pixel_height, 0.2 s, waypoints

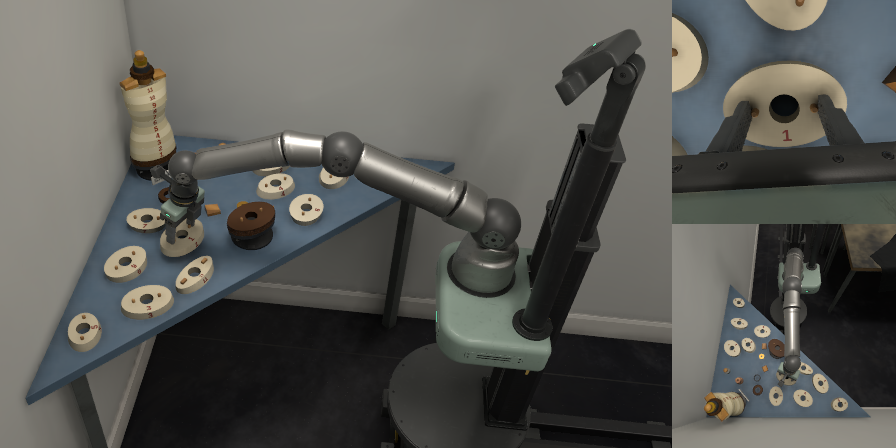R -314 1314 1329, -15 99 9, 51 0 86, 66. Base. Camera 1364, 4 69 72, 100 -6 0

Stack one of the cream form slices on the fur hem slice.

R187216089500507500494 B500500500
